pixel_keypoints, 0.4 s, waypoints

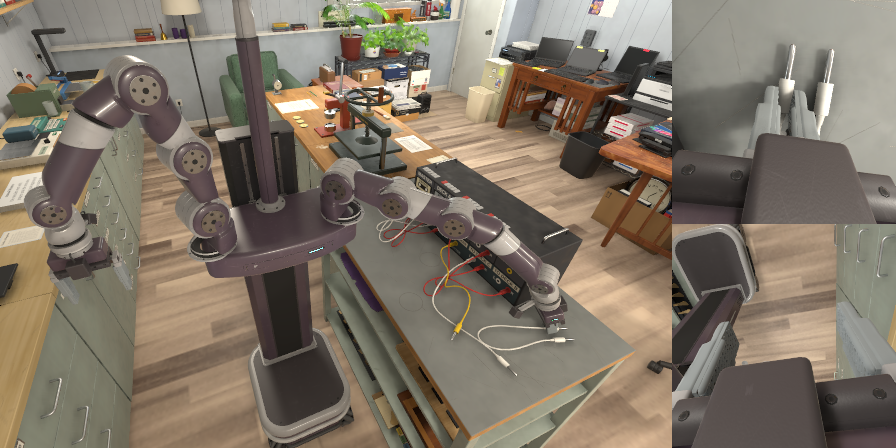R -521 144 770, 0 79 62, -92 24 -30, 94. L 630 302 1023, 42 72 56, -2 62 -79, 12. Base. Camera 889, 0 -79 -62

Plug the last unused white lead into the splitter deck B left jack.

R241536500 L714585436719629446715620438 B500500500
